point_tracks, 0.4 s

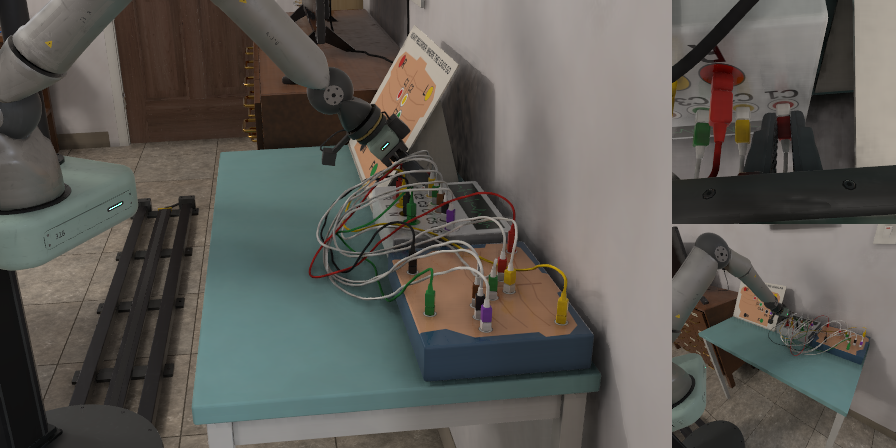R 150 -85 1413, 71 61 35, -12 -39 91, 11. Base. Camera 567, -3 -92 -39
0: (372.8, 130.2, 1.371)
1: (422.5, 177.5, 1.399)
2: (418.7, 171.6, 1.428)
base: (0.000, 0.000, 0.000)

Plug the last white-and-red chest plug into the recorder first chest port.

0: (373.6, 129.9, 1.371)
1: (423.6, 179.4, 1.393)
2: (417.9, 170.7, 1.435)
